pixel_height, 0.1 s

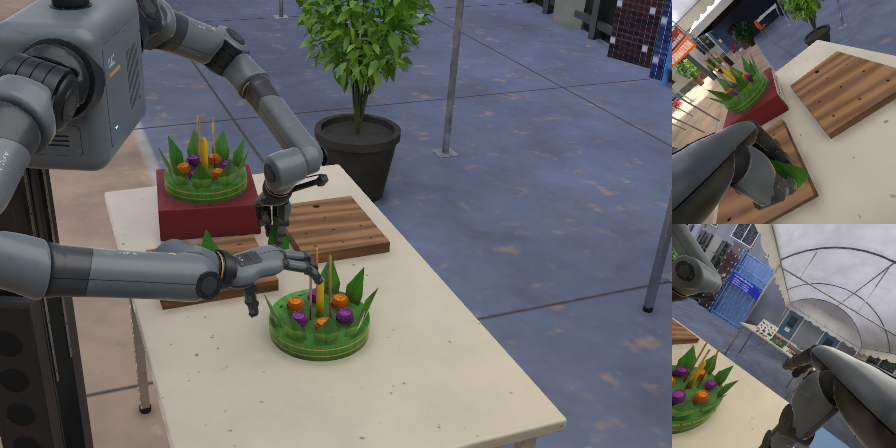R -73 766 1203, 39 86 33, 78 -50 39, 96, tips 17 -13 122, 29 106 123, 6 107 125, -18 107 121. L -105 900 1639, 6 99 -10, 42 -12 -90, 3, tips 17 -34 123, 24 -55 124, 6 -54 124, -14 -43 56. Base. Camera 1038, 1 47 88, 100 -3 0

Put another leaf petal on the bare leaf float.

R280288272500500500500t500500500i500500500m500500500r500500500 L290247133501498500497t502482493i499509496m500507497r500500500 B500500500
